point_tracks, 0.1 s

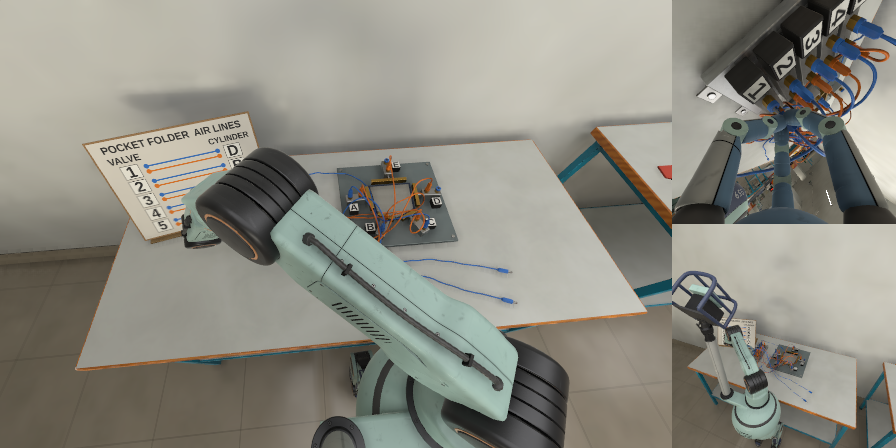R -137 3 762, 63 -4 78, 52 -72 -46, 1, tips 0 -5 142, 10 2 145, -10 2 145. Base. Head -5 60. Camera 1551, 0 -50 -87
0: (253.1, 225.9, 0.668)
1: (287.1, 226.5, 0.766)
2: (290.3, 221.3, 0.757)
3: (0.000, -0.005, 0.142)
4: (0.010, 0.002, 0.145)
5: (-0.010, 0.002, 0.145)
base: (0.000, 0.000, 0.000)
head: (-0.087, 1.046)

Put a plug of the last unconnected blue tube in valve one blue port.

0: (253.1, 226.6, 0.672)
1: (287.1, 227.0, 0.769)
2: (290.0, 222.1, 0.760)
3: (0.000, 0.002, 0.139)
4: (-0.008, -0.005, 0.134)
5: (0.007, -0.004, 0.134)
